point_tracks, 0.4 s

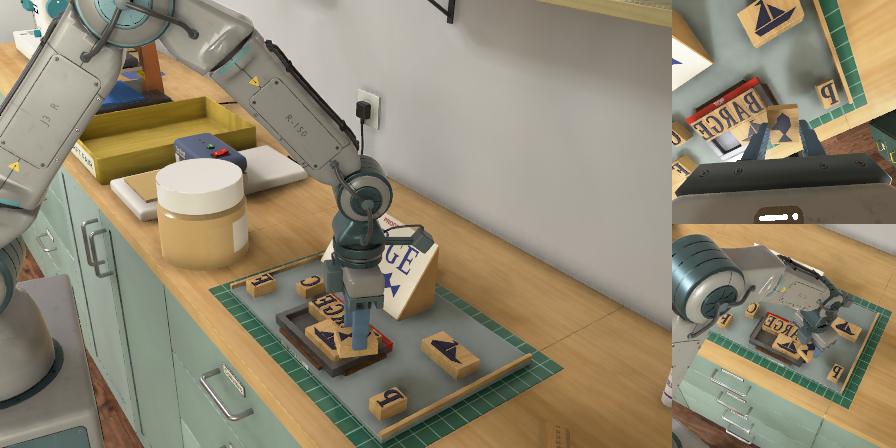R 28 152 965, -2 88 47, 19 46 -86, 42. Base. Camera 1561, 2 -88 -47
0: (357.4, 257.0, 0.908)
1: (349.8, 316.5, 0.992)
2: (359.3, 342.6, 0.938)
base: (0.000, 0.000, 0.000)

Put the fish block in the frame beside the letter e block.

0: (321.7, 231.7, 0.969)
1: (330.4, 291.8, 1.048)
2: (310.5, 310.1, 1.004)
